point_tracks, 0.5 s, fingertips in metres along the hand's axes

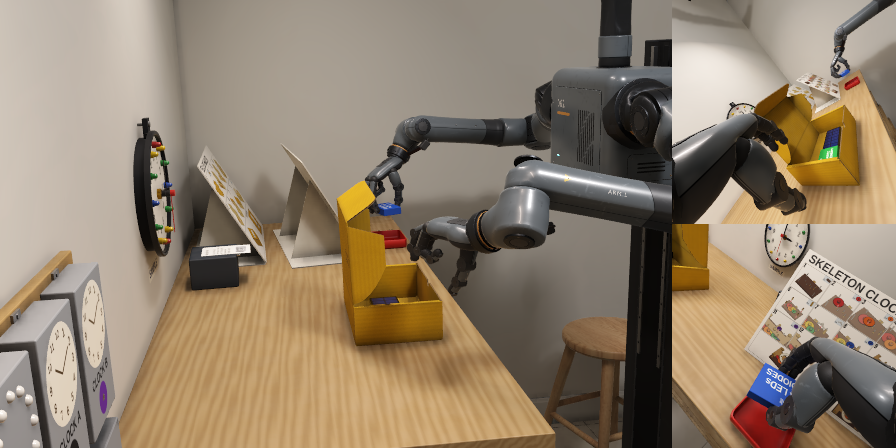R 133 -47 1996, 11 99 7, -94 13 -32, 48, tips 17 14 123, 26 75 125, 6 82 124, -14 43 56. L 170 76 1242, -26 77 58, 56 61 -56, 72, tips 17 -2 124, 28 -91 125, 6 -91 125, -13 -40 67. Base. Camera 1331, -5 -97 -23
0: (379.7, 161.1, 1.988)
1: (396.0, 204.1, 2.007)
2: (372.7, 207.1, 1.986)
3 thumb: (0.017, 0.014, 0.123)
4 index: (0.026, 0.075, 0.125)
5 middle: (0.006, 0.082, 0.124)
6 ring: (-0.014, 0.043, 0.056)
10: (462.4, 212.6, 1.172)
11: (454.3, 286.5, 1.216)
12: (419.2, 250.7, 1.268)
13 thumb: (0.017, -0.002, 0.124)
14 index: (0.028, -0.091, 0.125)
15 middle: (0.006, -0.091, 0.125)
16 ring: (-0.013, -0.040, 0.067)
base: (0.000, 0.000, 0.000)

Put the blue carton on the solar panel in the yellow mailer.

0: (386.6, 165.2, 1.867)
1: (401.3, 211.5, 1.880)
2: (381.2, 213.8, 1.866)
3 thumb: (0.018, 0.024, 0.123)
4 index: (0.025, 0.066, 0.123)
6 ring: (-0.013, 0.043, 0.056)
10: (462.2, 212.7, 1.172)
11: (454.1, 286.7, 1.217)
12: (419.0, 250.8, 1.268)
14 index: (0.028, -0.092, 0.125)
15 middle: (0.006, -0.091, 0.124)
16 ring: (-0.013, -0.040, 0.068)
